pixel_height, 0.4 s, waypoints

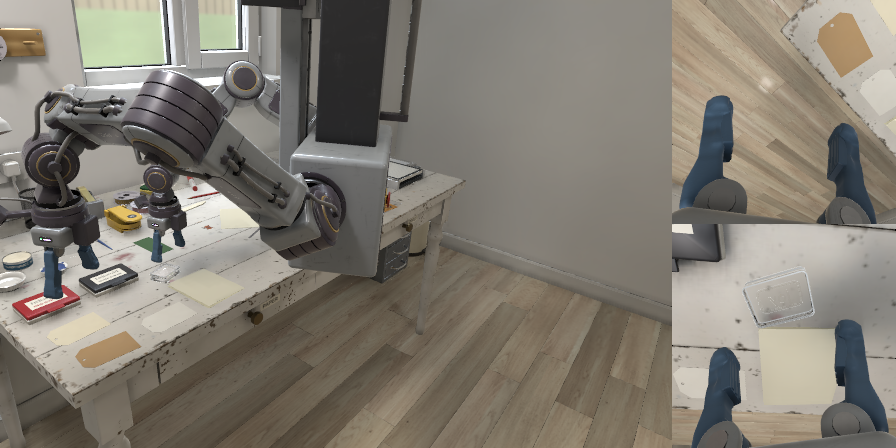R -357 525 985, 0 100 0, 31 0 95, 72. L -369 381 616, 0 100 0, 13 0 99, 72. Base. Camera 743, 2 41 91, 100 -6 0

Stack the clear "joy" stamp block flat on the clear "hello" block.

R164267165 B500500500
